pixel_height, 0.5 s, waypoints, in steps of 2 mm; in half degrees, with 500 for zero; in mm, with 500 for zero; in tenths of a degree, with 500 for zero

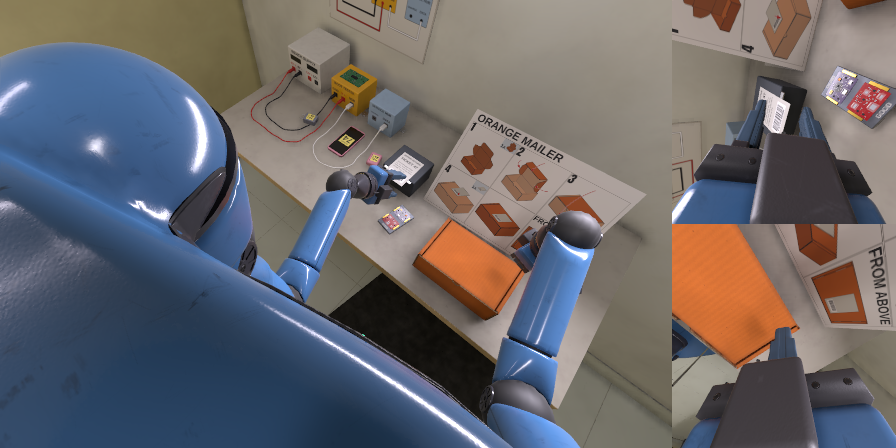R 448 715 295, 14 98 15, 87 -19 45, 0. L 172 744 545, 71 55 44, -36 81 -46, 49. Base. Camera 1675, 0 87 49, 100 0 0

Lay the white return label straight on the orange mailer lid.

R521260480500500500500 L380181459519497494500 B500500500
